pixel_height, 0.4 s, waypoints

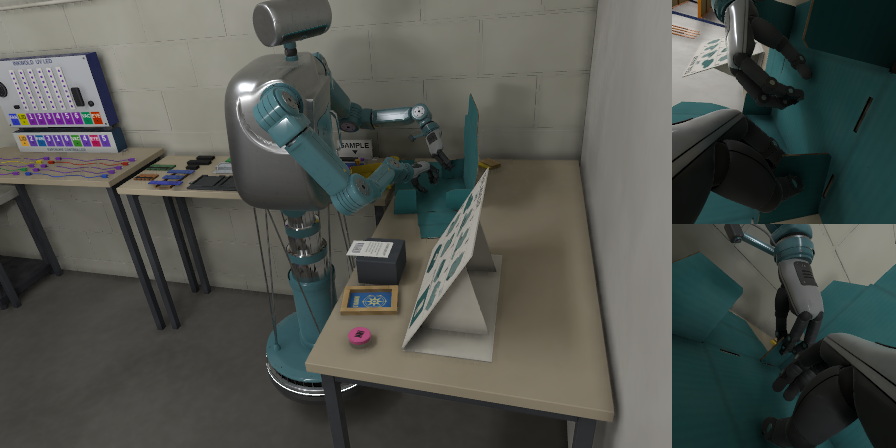R 232 785 1670, 38 88 28, 72 -47 51, 28, tips 12 26 124, 21 69 126, 4 70 125. L 323 758 1755, 54 83 -14, 17 5 98, 0, tips 17 -41 123, 21 -53 126, 4 -52 124. Base. Camera 811, -6 47 88, 99 12 0

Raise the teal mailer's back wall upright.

R427183034499500500518t497482501m500500500 L451167048501508501500t504469482i497530483m500506497 B500500500
